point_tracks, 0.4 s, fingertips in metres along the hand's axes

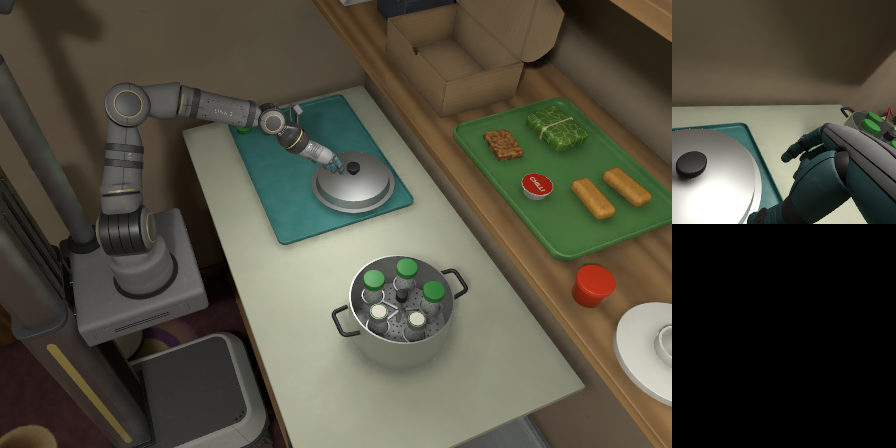R -19 -146 1430, 20 37 91, 86 38 -34, 40, tips 13 3 105, 13 75 106, 5 37 62. Base. Camera 1952, -1 -65 -76
0: (317.1, 143.3, 1.321)
1: (317.8, 162.3, 1.441)
2: (337.7, 170.5, 1.420)
3 thumb: (0.013, 0.003, 0.105)
4 index: (0.013, 0.075, 0.106)
5 middle: (0.005, 0.037, 0.062)
base: (0.000, 0.000, 0.000)

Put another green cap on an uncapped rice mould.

0: (297.1, 122.9, 1.392)
1: (296.3, 142.7, 1.511)
2: (316.7, 148.2, 1.496)
4 index: (0.013, 0.076, 0.106)
5 middle: (0.005, 0.037, 0.063)
